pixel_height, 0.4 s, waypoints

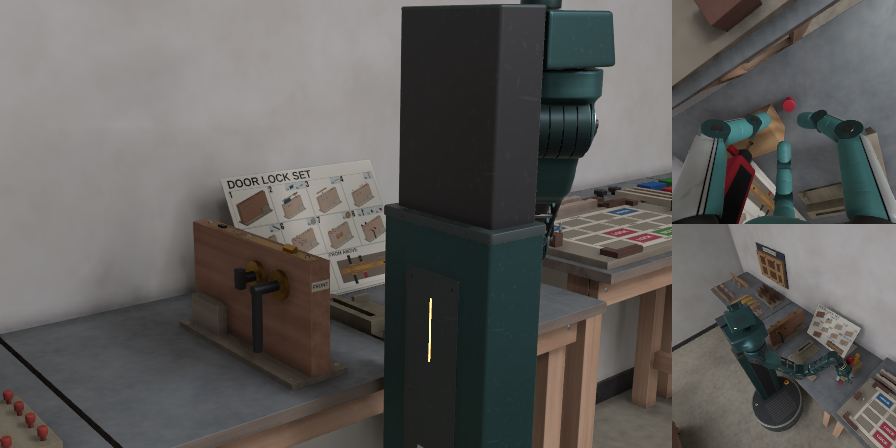R 387 468 1869, -2 100 6, -34 5 -94, 37, tips 0 -27 152, 23 13 152, -23 13 152. Base. Camera 592, 0 23 97, 100 0 0

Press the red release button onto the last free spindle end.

R504250086493504498499t500501500i500500500m500500499 B500500500
